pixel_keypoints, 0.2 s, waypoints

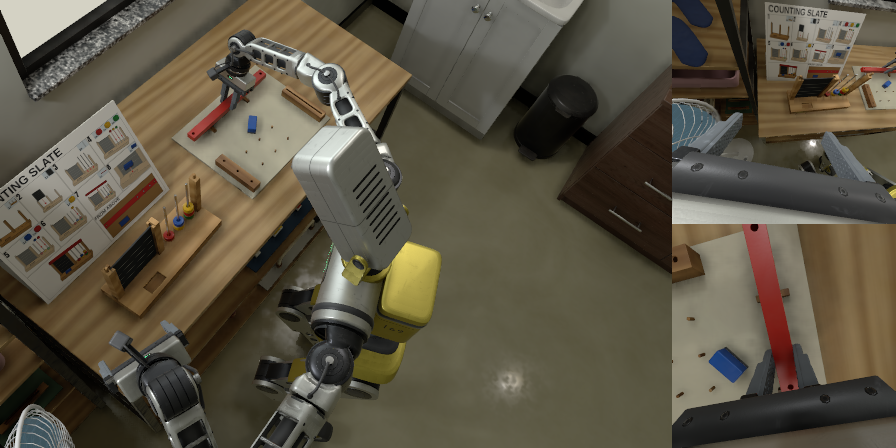R -316 -359 1683, -32 59 74, -80 -58 12, 25. L -351 217 1007, -54 -14 83, 76 -51 41, 110. Base. Camera 2232, 18 -44 -88

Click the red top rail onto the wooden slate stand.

R399259475393312477389306475 L320718500 B500500500
